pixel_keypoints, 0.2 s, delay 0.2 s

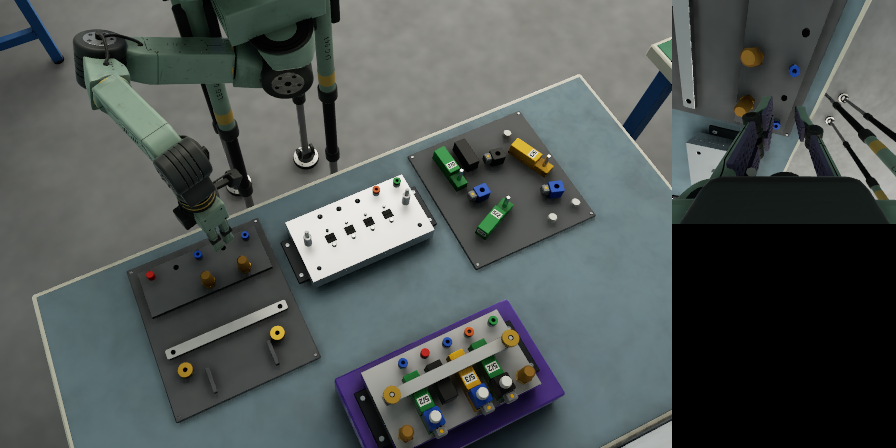R -231 17 1187, 3 44 90, -66 -66 34, 28. Base. Camera 1149, -2 -44 -90

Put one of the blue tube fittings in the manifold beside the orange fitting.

R345489516368543515354518514 B500500500
